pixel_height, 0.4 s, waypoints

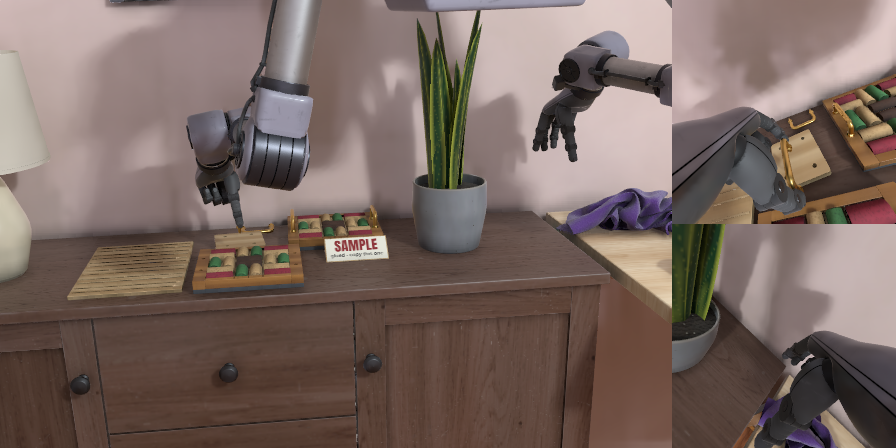R 433 314 1485, -2 100 0, -28 0 96, 96, tips 15 -12 123, 26 105 124, 5 106 125, -16 106 122, -40 102 103. L -215 416 1446, 19 98 6, 29 1 -96, 46, tips 14 -5 124, 24 -87 126, 5 -45 63, -12 -42 56, -28 -39 51. Base. Camera 499, -1 29 96, 100 3 0

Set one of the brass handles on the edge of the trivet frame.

R556149185500500500500 L277226081500508499486t502488500i499512500m500500500r500501500l500500501 B500500500
